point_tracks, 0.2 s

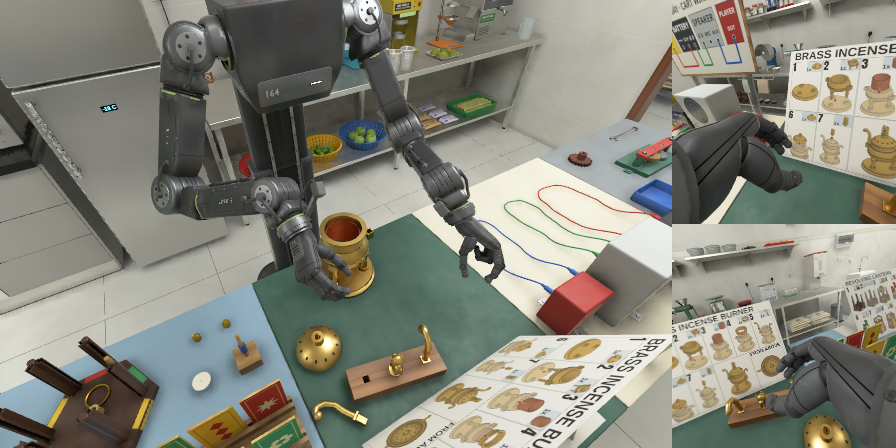R 15 103 576, 78 54 32, -19 68 -70, 31, tips 13 18 104, 20 61 105, 5 61 105, -8 34 56, -18 32 50. L 290 104 660, -10 98 18, -94 -15 32, 31, tips 13 -17 105, 20 -61 105, 5 -61 105, -8 -34 56, -17 -33 50. Base. Camera 705, -4 -72 -69
0: (288.3, 245.5, 0.537)
1: (345.7, 269.2, 0.594)
2: (340.9, 292.1, 0.558)
3: (0.013, 0.018, 0.104)
4: (0.020, 0.061, 0.105)
5: (0.005, 0.061, 0.105)
6: (-0.008, 0.034, 0.056)
7: (-0.018, 0.032, 0.050)
10: (487.0, 216.0, 0.638)
11: (463.1, 271.0, 0.668)
12: (489.7, 276.0, 0.652)
13: (0.013, -0.017, 0.105)
14: (0.020, -0.061, 0.105)
15: (0.005, -0.061, 0.105)
16: (-0.008, -0.034, 0.056)
17: (-0.017, -0.033, 0.050)
base: (0.000, 0.000, 0.000)

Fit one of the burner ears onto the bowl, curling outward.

0: (288.0, 245.4, 0.537)
1: (345.5, 269.1, 0.594)
2: (340.7, 292.1, 0.558)
5: (0.005, 0.062, 0.105)
6: (-0.008, 0.034, 0.055)
10: (501.0, 225.3, 0.637)
11: (475.3, 280.0, 0.664)
12: (501.9, 285.1, 0.652)
14: (0.020, -0.061, 0.106)
15: (0.005, -0.061, 0.106)
